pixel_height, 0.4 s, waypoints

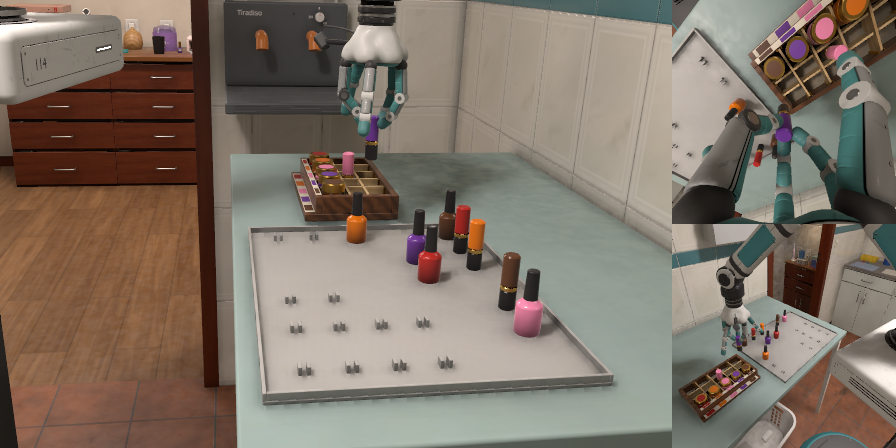R 66 221 1164, 0 100 0, 99 0 14, 17, tips 0 -15 147, 91 -29 145, 10 14 147, -10 14 146, -96 -31 142. Base. Camera 394, 1 33 94, 100 -3 0

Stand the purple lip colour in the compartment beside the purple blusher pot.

R355113169501500500485t500508495i499500500m495493495r504495497l497499498 B500500500
